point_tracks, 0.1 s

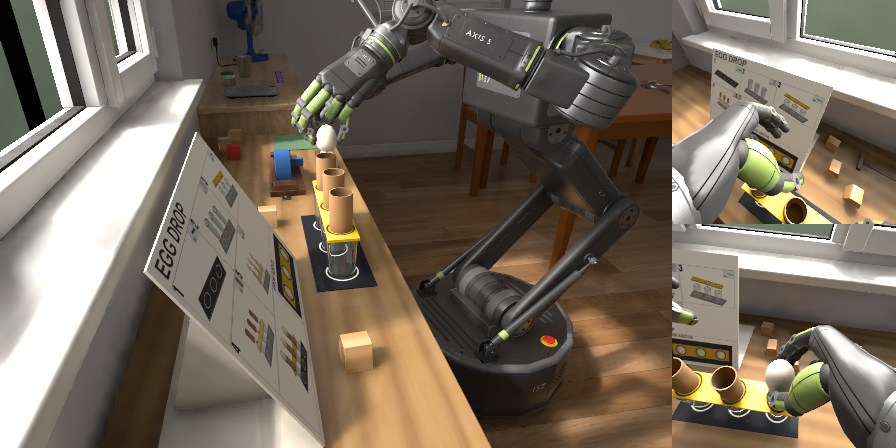R -20 -176 936, -1 100 -7, -100 -1 2, 38, tips 15 19 125, 24 71 126, 6 73 125, -10 42 59, -22 41 53. L -37 -178 772, -48 59 65, 52 -40 75, 58, tips 15 -11 124, 24 -84 125, 6 -84 126, -10 -40 66, -21 -39 60. Base. Camera 482, -1 -89 -46
0: (325.9, 78.6, 0.944)
1: (339.4, 136.3, 0.935)
2: (311.1, 136.2, 0.937)
3: (0.015, 0.019, 0.125)
4: (0.024, 0.071, 0.126)
5: (0.006, 0.073, 0.125)
6: (-0.010, 0.042, 0.059)
7: (-0.022, 0.041, 0.053)
10: (349.0, 57.8, 0.695)
11: (325.7, 111.7, 0.802)
12: (299.7, 122.2, 0.743)
13: (0.015, -0.011, 0.124)
14: (0.024, -0.084, 0.125)
15: (0.006, -0.084, 0.126)
16: (-0.010, -0.040, 0.066)
17: (-0.021, -0.039, 0.060)
base: (0.000, 0.000, 0.000)

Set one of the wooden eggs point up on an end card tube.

0: (325.6, 80.2, 0.946)
1: (335.5, 137.7, 0.937)
2: (314.3, 137.6, 0.938)
3: (0.015, 0.026, 0.124)
4: (0.024, 0.069, 0.125)
5: (0.006, 0.069, 0.124)
7: (-0.021, 0.041, 0.053)
10: (348.7, 57.5, 0.696)
11: (325.6, 111.4, 0.803)
12: (299.4, 121.9, 0.744)
13: (0.015, -0.010, 0.124)
17: (-0.021, -0.039, 0.059)
